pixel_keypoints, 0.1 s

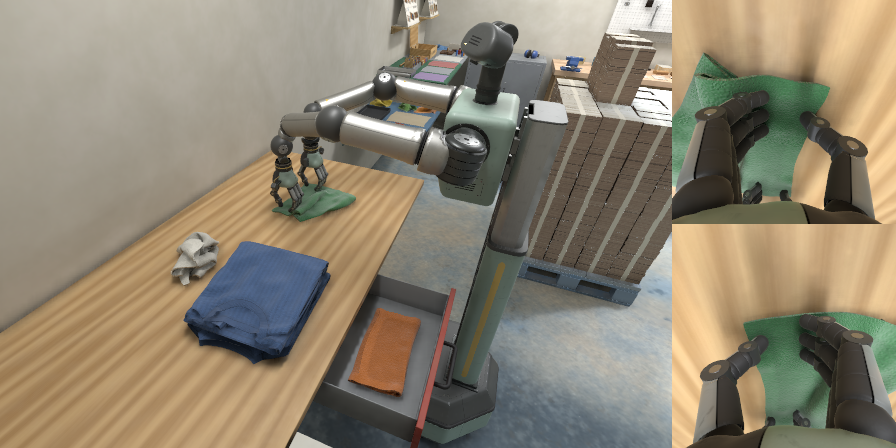R -97 -166 1605, 1 84 55, 93 20 -32, 35, tips 0 -28 145, 23 26 146, 0 25 147, -23 26 146. L -184 -73 1456, 1 84 54, -92 -20 33, 36, tips 0 28 145, 23 -25 146, 0 -25 147, -23 -25 146. Base. Camera 1635, 3 -83 -55

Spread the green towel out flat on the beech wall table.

R476400500472439499481442502t500512497i500494499m500494499r500494499 L449428500446470499456473502t500496500i500503501m500505500r500504500 B500500500
